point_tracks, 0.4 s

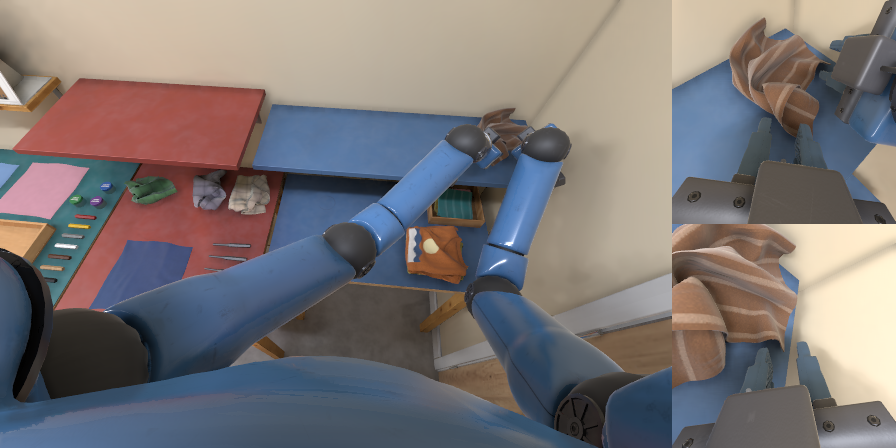R 515 -208 749, 46 -26 85, 64 -56 -52, 29. L 388 -193 737, 60 -16 79, 58 76 -29, 28. Base. Camera 1705, 0 -52 -86
0: (537.1, 144.9, 0.647)
1: (521.6, 150.2, 0.762)
2: (540.1, 137.2, 0.736)
10: (475.0, 145.9, 0.643)
11: (491.7, 154.7, 0.730)
12: (478.1, 142.1, 0.744)
base: (0.000, 0.000, 0.000)

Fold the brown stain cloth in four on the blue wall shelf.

0: (531.5, 146.9, 0.658)
1: (520.4, 151.9, 0.770)
2: (535.4, 136.3, 0.745)
10: (475.9, 144.5, 0.647)
11: (492.4, 154.4, 0.734)
12: (478.0, 141.1, 0.749)
